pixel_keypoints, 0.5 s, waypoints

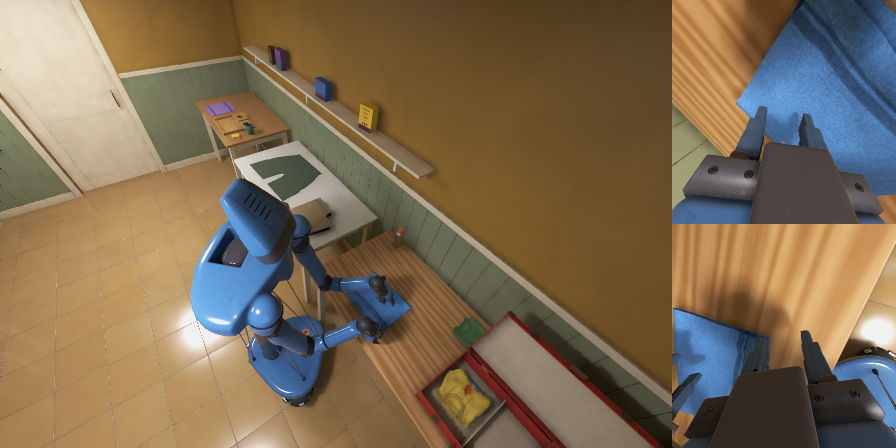R 228 606 1477, 40 57 72, -47 80 -37, 44. L 307 459 1615, 40 66 64, -84 -2 54, 44. Base. Camera 2364, 3 -68 -73

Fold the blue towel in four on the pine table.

R542643521544647527545665515 L558599500555609506565616508 B500500500
